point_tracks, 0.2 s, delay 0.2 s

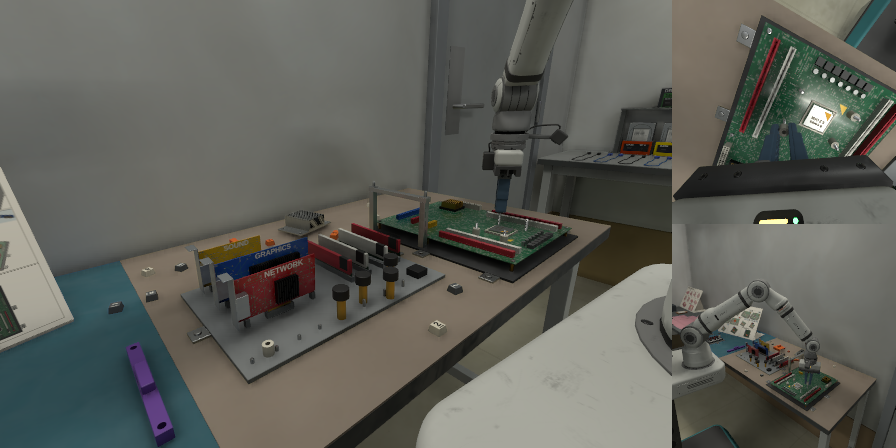R 356 -41 738, 3 95 32, -35 31 -88, 12. Base. Camera 268, -3 -95 -32
0: (506.7, 147.8, 0.700)
1: (499.1, 202.4, 0.753)
2: (500.3, 206.2, 0.724)
base: (0.000, 0.000, 0.000)

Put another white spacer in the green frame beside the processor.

0: (506.2, 152.1, 0.703)
1: (498.7, 206.3, 0.754)
2: (499.8, 210.0, 0.728)
